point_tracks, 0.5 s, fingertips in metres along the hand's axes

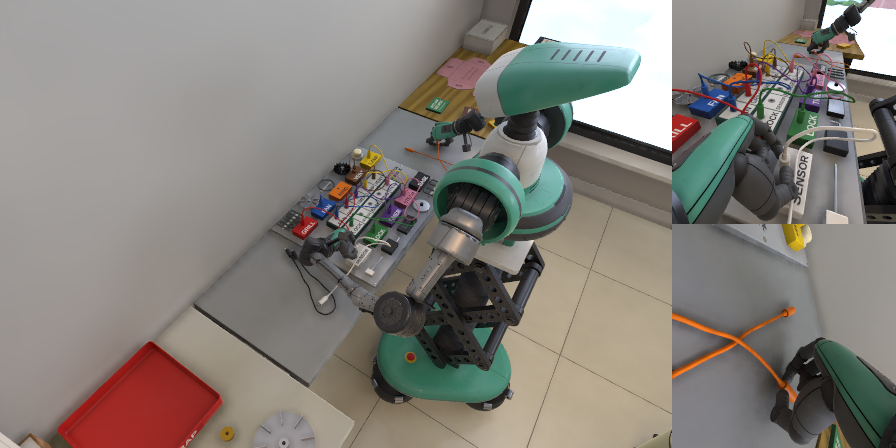R 419 -326 1790, 6 27 96, -99 -12 10, 3, tips 18 34 106, 19 58 107, 7 45 63, -11 42 56, -22 42 51. L 65 83 1372, 65 48 59, 0 77 -63, 3, tips 19 -34 106, 18 -58 107, 6 -45 63, -10 -43 55, -22 -42 51. Base. Camera 1942, 0 -67 -75
0: (441.5, 130.2, 1.675)
1: (439.2, 144.3, 1.789)
2: (433.7, 143.7, 1.791)
3 thumb: (0.018, 0.034, 0.106)
4 index: (0.019, 0.058, 0.107)
5 middle: (0.007, 0.045, 0.063)
6 ring: (-0.011, 0.042, 0.056)
7 little: (-0.022, 0.042, 0.051)
10: (330.7, 231.4, 1.301)
11: (355.7, 252.2, 1.364)
12: (355.5, 246.3, 1.379)
13 thumb: (0.019, -0.034, 0.106)
14 index: (0.018, -0.058, 0.107)
15 middle: (0.006, -0.045, 0.063)
16 ring: (-0.010, -0.043, 0.055)
17 little: (-0.022, -0.042, 0.051)
base: (0.000, 0.000, 0.000)

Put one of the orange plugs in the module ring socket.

0: (441.4, 130.1, 1.675)
1: (438.8, 144.1, 1.789)
2: (433.9, 143.6, 1.791)
3 thumb: (0.018, 0.037, 0.104)
4 index: (0.019, 0.054, 0.105)
6 ring: (-0.011, 0.043, 0.056)
7 little: (-0.022, 0.042, 0.050)
10: (340.6, 227.4, 1.290)
11: (355.8, 253.5, 1.363)
12: (355.6, 246.6, 1.381)
13 thumb: (0.019, -0.030, 0.106)
14 index: (0.018, -0.062, 0.107)
16 ring: (-0.011, -0.042, 0.056)
